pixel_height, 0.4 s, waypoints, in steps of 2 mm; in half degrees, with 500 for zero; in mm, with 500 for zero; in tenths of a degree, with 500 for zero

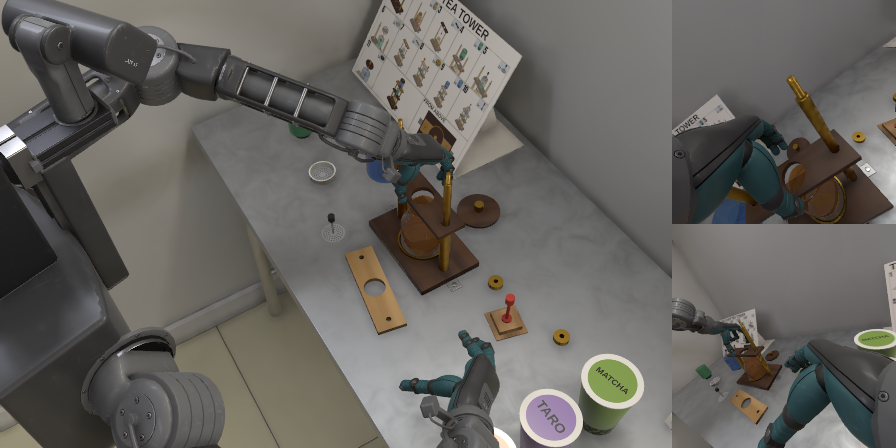R 68 1006 534, -50 57 65, 79 0 62, 96, tips 15 -12 123, 21 106 124, 4 106 125, -13 107 122. L 73 1035 900, 0 100 2, -88 1 -48, 70, tips 15 -4 124, 24 -89 125, 6 -89 125, -10 -40 66. Base. Camera 2010, -6 78 62, 100 8 0

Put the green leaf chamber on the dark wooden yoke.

R437361502500500500500 L422183492498500500502t500501500i500497500m500499500r500501502 B500500500
